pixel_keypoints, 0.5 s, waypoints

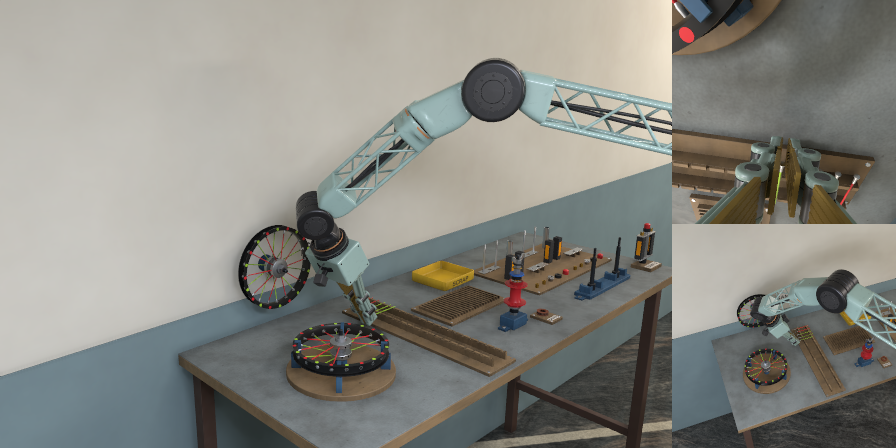R 78 230 1703, 37 74 56, -68 -20 71, 5. Base. Camera 733, 0 -96 -28

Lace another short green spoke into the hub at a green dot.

R524582445542634451536631448 B500500500
